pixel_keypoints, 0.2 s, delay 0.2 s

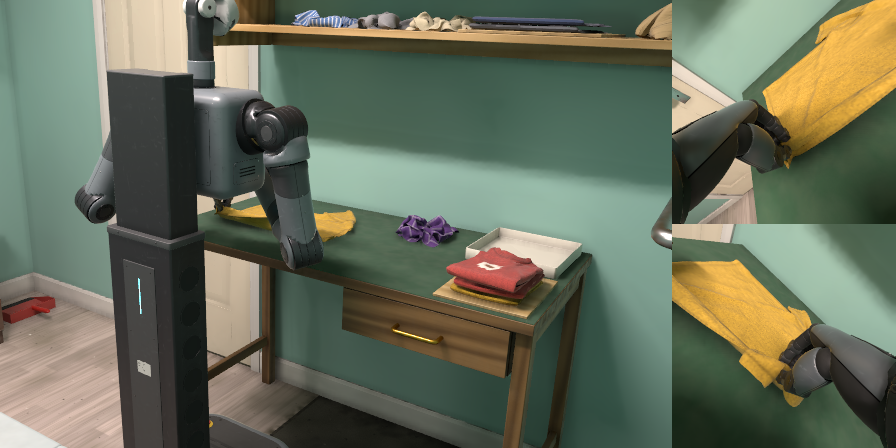R -138 -26 2001, -3 95 30, 45 -26 86, 0, tips 17 43 121, 25 59 124, 6 58 124, -13 53 121. L -374 -54 2174, -3 96 29, -57 22 -79, 0, tips 17 -45 120, 25 -59 124, 6 -57 124, -13 -53 121. Base. Camera 637, 3 -96 -29

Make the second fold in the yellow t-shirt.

R460423510458482510461479510t503521490i499482493m500493497r500501500 L387418504t504479490i499516494m500507497r500500500 B500500500
